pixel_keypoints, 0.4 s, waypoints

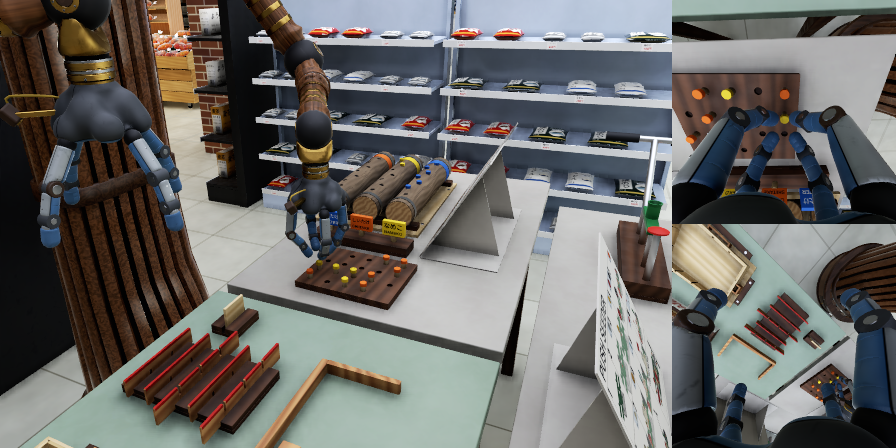R -319 -26 762, 2 91 41, 48 -37 79, 195, tips 0 -110 179, 109 0 179, 0 109 179, -109 0 179. L -40 57 1212, 2 91 41, -95 15 -27, 29, tips 0 24 179, 24 0 179, 0 -24 179, -24 0 179. Base. Camera 621, -2 -91 -41

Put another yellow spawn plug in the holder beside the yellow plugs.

L481477509474549509491544507t500496499i496500498m500506498r505500498 B500500500
